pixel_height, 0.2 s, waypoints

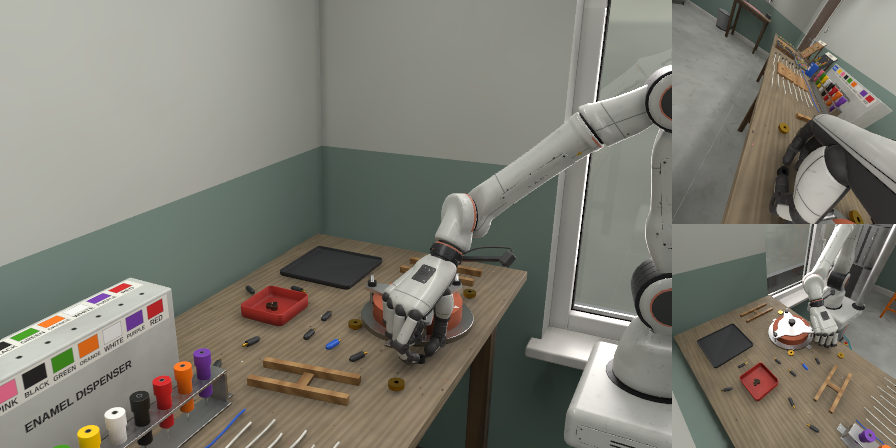R 153 643 1065, -4 100 -4, -75 -6 -66, 9, tips 24 45 155, 25 89 157, 9 62 105, -14 57 94, -30 56 85. Base. Camera 648, 0 33 95, 100 1 0

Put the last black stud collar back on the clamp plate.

R419358005500500500491t500506500i500494500m500500500r500500499l500500500 B500500500
